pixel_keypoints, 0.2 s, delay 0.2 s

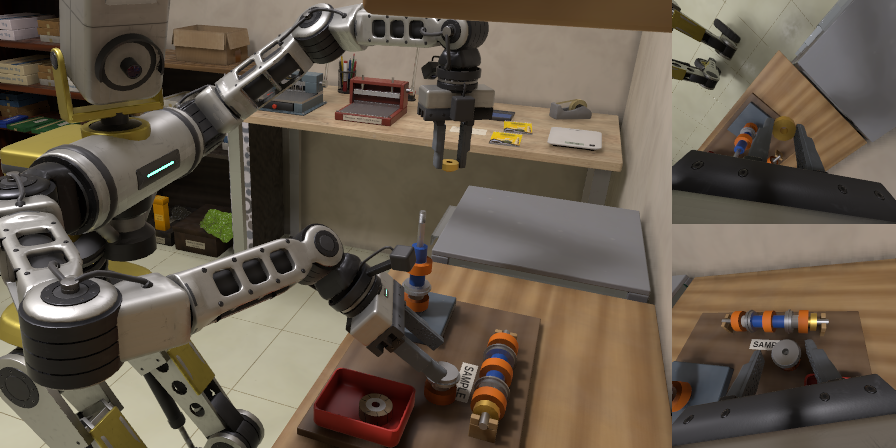R 126 169 792, 75 63 20, -10 41 -91, 58. L 189 -106 1018, -2 91 41, 99 -4 14, 29. Base. Camera 554, 2 -91 -41

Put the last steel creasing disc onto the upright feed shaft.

R537625506 L619296500618403498606403502 B500500500
